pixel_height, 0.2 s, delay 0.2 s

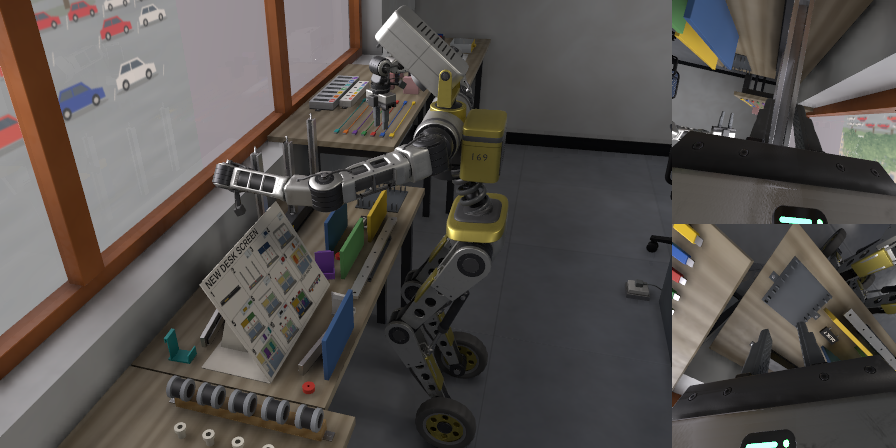R 128 775 2062, 0 100 0, 58 0 -81, 34. L -268 800 1633, 27 58 77, -95 0 32, 26. Base. Camera 1055, -2 50 87, 100 4 0

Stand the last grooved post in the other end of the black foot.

R380123280 L258189251501500500475 B500500500
